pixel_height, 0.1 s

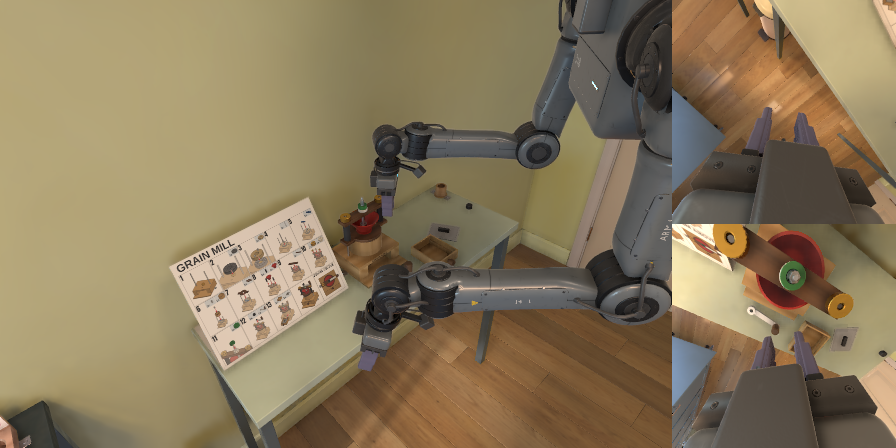R 89 684 987, 0 100 1, 20 -1 98, 30. L -1 742 538, -25 97 5, 19 0 98, 34. Base. Camera 908, -5 59 80, 100 9 0

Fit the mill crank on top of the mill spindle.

R388216206499486500499 L366354167500500500500
